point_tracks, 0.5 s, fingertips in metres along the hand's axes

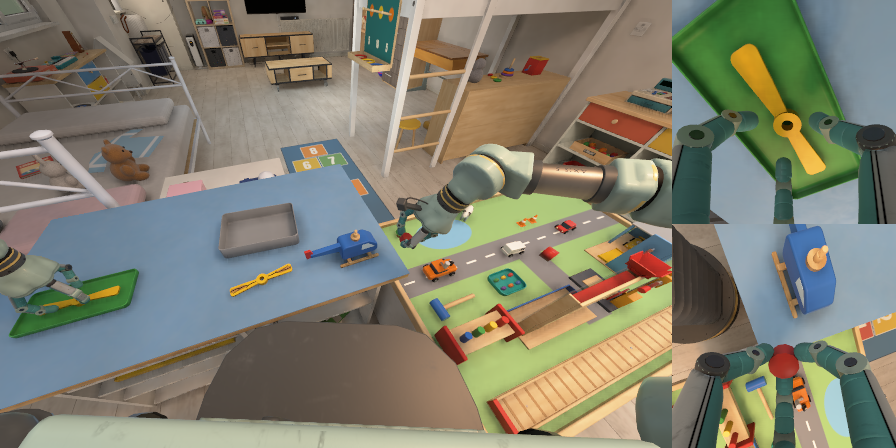R 185 36 580, -32 54 78, 46 -63 62, 24, tips 0 -20 147, 18 10 146, -17 10 147. L -686 188 579, 0 67 74, -34 -70 63, 57, tips 0 36 147, 32 -18 147, -32 -19 147. Base. Camera 596, 0 -67 -74
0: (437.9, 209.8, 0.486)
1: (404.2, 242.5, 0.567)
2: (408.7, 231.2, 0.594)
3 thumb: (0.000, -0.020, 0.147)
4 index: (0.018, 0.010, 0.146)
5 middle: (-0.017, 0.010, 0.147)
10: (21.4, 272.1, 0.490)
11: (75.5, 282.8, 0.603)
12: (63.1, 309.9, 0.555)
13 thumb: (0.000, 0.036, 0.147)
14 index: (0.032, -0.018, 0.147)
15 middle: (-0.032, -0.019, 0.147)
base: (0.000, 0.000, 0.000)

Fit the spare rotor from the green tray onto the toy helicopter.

0: (437.9, 209.8, 0.486)
1: (405.0, 240.5, 0.571)
2: (407.9, 233.1, 0.589)
3 thumb: (-0.001, -0.013, 0.144)
4 index: (0.010, 0.005, 0.143)
5 middle: (-0.008, 0.004, 0.142)
10: (30.8, 277.1, 0.505)
11: (80.5, 289.7, 0.612)
12: (71.8, 309.6, 0.576)
13 thumb: (0.000, 0.024, 0.147)
14 index: (0.024, -0.013, 0.147)
15 middle: (-0.023, -0.014, 0.147)
